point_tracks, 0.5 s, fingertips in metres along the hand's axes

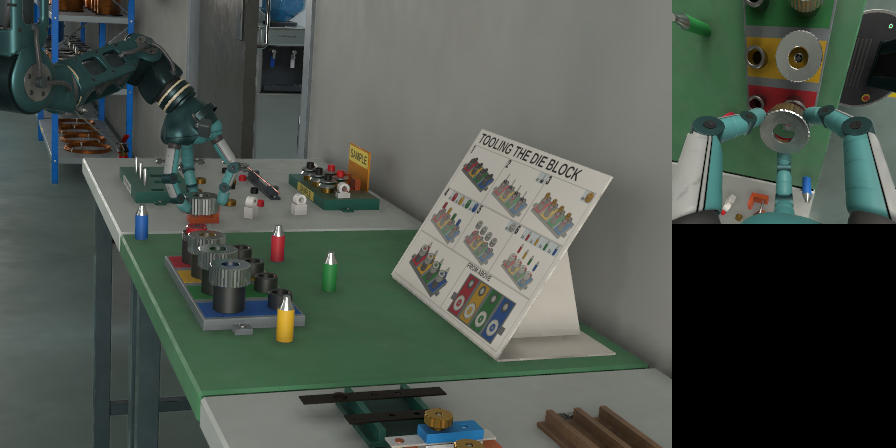R -217 -41 1741, 12 97 19, -98 9 16, 52, tips 0 -33 152, 30 17 152, -30 18 152. Base. Camera 1296, 6 -97 -23
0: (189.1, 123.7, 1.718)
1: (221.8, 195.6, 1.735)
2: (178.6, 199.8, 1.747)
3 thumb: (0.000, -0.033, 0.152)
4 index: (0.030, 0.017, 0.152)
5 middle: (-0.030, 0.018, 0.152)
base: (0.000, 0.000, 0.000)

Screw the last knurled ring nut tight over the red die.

0: (191.2, 124.1, 1.720)
1: (219.0, 196.6, 1.738)
2: (184.8, 199.8, 1.747)
3 thumb: (0.000, -0.016, 0.145)
4 index: (0.008, 0.006, 0.143)
5 middle: (-0.009, 0.005, 0.143)
base: (-0.010, 0.000, 0.000)
